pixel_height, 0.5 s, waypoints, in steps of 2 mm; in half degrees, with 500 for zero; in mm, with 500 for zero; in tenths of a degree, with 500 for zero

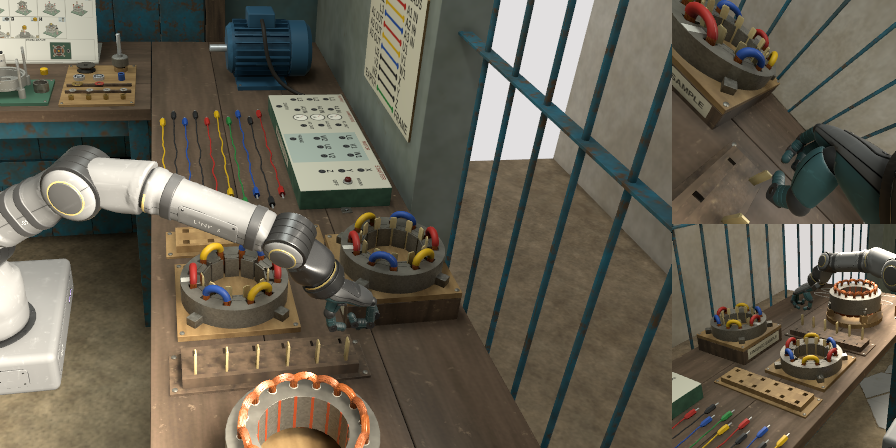R 78 753 885, 0 100 0, 98 0 20, 6, tips 14 26 91, 15 53 92, 5 36 63. Base. Camera 1637, 4 53 85, 100 -7 0

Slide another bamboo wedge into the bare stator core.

R348338434500500500497t500503500i500497500m500500500 B500500500
